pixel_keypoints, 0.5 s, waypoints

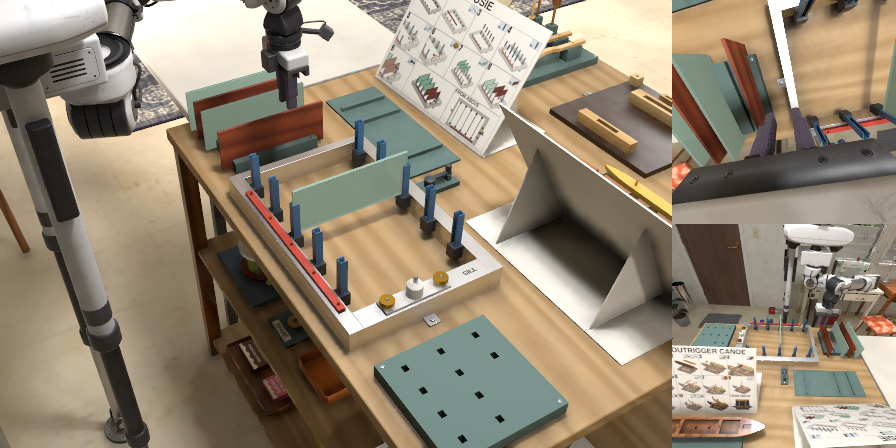R -97 -252 1539, 1 76 64, 50 55 -66, 23. Base. Camera 992, 0 -76 -65

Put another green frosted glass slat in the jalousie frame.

R414220584413288581422302580 B500500500
